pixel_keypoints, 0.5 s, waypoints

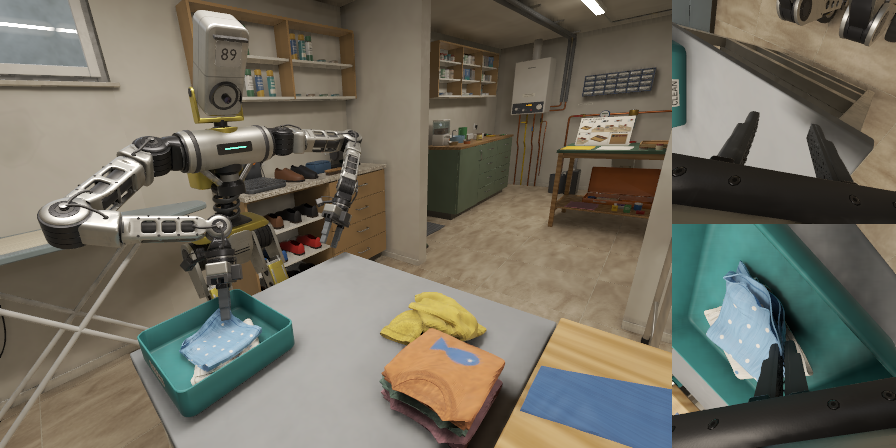R -259 214 728, 15 98 -16, -14 18 97, 4. L -24 63 1066, -29 94 -16, 54 31 78, 55. Base. Camera 460, -7 -95 -31

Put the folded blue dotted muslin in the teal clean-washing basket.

R386562509391637514392637505 L502477500498530500486521500 B500500500
